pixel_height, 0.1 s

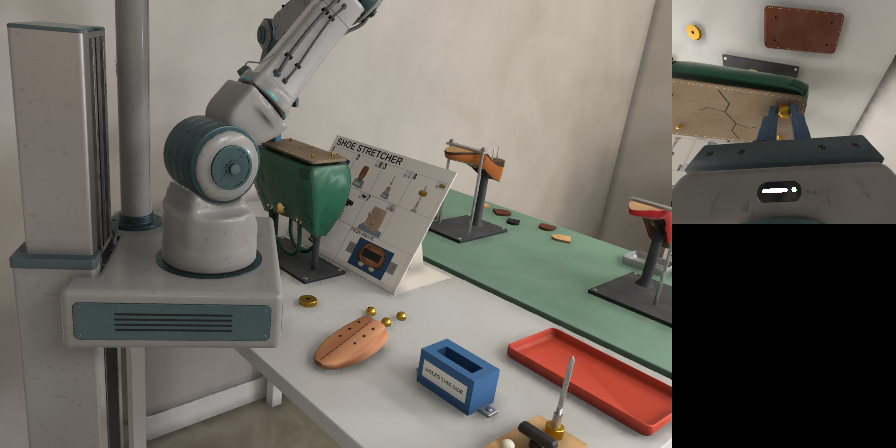R -126 266 1380, 0 100 1, -79 0 61, 19. Base. Camera 555, 3 32 95, 100 -9 0

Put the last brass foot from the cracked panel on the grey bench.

R271135288499440499481 B500500500
